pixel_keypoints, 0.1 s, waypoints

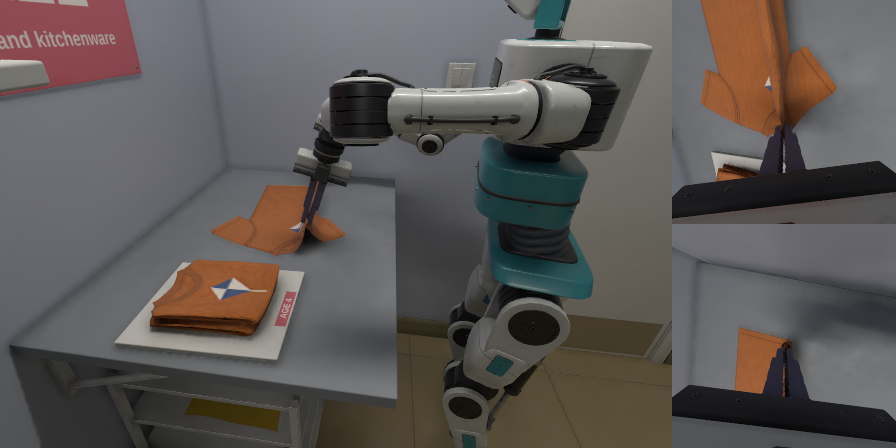R -65 -205 1219, -41 79 45, 91 37 19, 4. L -73 -16 879, -30 83 47, 96 26 13, 5. Base. Camera 503, 1 -87 -49

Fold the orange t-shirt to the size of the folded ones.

R494364497474405494482412496 L481421495472487494460481492 B500500500
